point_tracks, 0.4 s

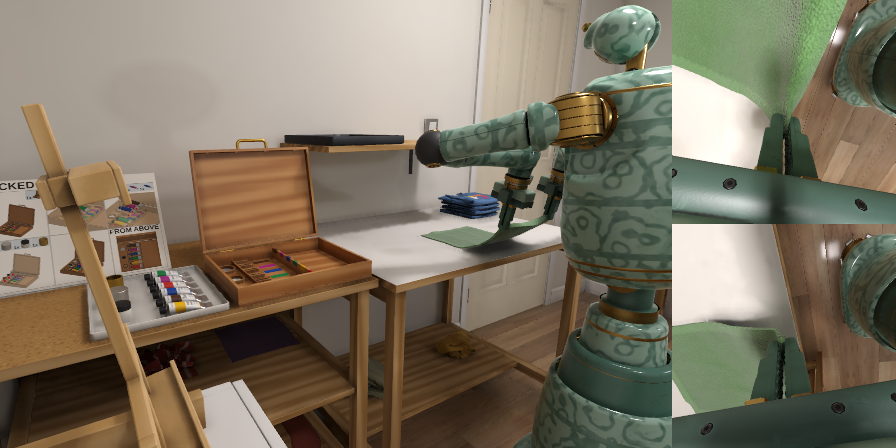R 697 -28 1347, -11 91 40, 51 39 -77, 5. L 502 3 1227, -11 91 39, 51 39 -77, 5. Base. Camera 397, 0 -97 -23
0: (559.3, 179.5, 1.299)
1: (544.1, 212.9, 1.357)
2: (551.0, 215.8, 1.338)
10: (514.1, 185.8, 1.180)
11: (506.4, 225.5, 1.218)
12: (499.6, 222.3, 1.237)
base: (0.000, 0.000, 0.000)

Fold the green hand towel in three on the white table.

0: (559.3, 179.5, 1.299)
1: (544.1, 212.9, 1.357)
2: (550.9, 215.7, 1.338)
10: (514.2, 185.8, 1.180)
11: (506.4, 225.5, 1.218)
12: (499.5, 222.3, 1.237)
base: (0.003, 0.000, 0.000)
